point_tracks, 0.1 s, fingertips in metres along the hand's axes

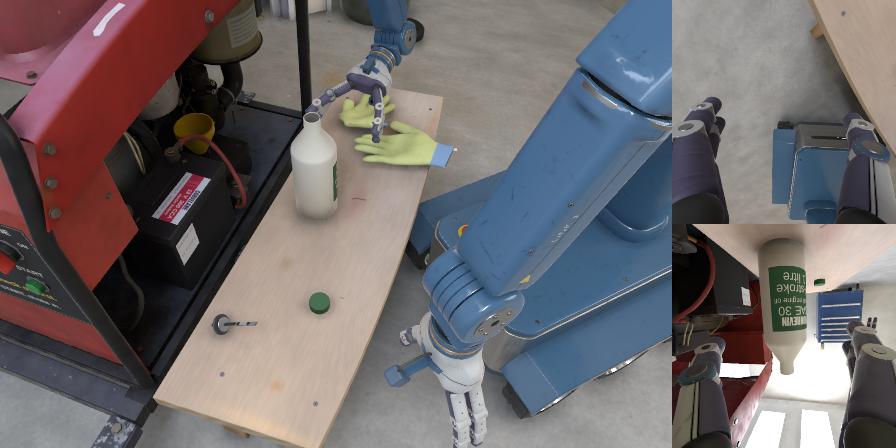R 16 -207 1015, -47 83 -31, 87 38 -32, 126, tips 0 -75 146, 12 74 147, -12 74 147. L 129 210 654, 1 63 78, -42 -70 57, 126, tips 0 75 145, 12 -74 147, -12 -74 147. Camera 1134, -1 -63 -78
0: (370.2, 75.7, 1.051)
1: (312.0, 108.6, 1.038)
2: (375.7, 131.6, 0.992)
3 thumb: (0.000, -0.075, 0.146)
4 index: (0.012, 0.074, 0.147)
5 middle: (-0.012, 0.074, 0.147)
10: (450.4, 344.7, 0.560)
11: (406.4, 338.3, 0.695)
12: (467.3, 439.0, 0.612)
13 thumb: (0.000, 0.075, 0.145)
14 index: (0.012, -0.074, 0.147)
15 middle: (-0.012, -0.074, 0.147)

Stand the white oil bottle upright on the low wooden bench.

0: (370.2, 75.7, 1.053)
1: (312.1, 108.5, 1.040)
2: (375.7, 131.5, 0.993)
10: (450.4, 344.7, 0.560)
11: (406.4, 338.3, 0.695)
12: (467.2, 439.0, 0.612)
